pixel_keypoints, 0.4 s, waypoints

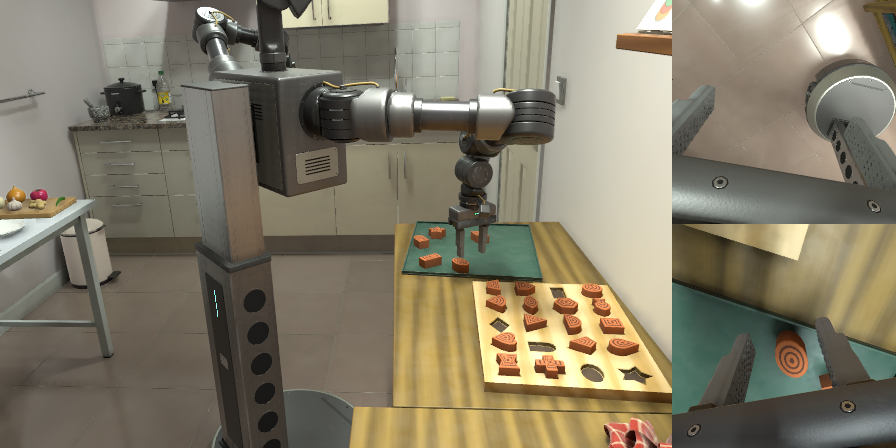R 349 67 1452, 6 94 33, -94 16 -29, 52. L -180 -358 2035, 5 94 34, 58 25 -78, 110. Base. Camera 1433, -5 -94 -34

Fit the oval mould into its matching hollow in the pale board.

R624474539634534541612542537 L447301500459354500441348500 B500500500
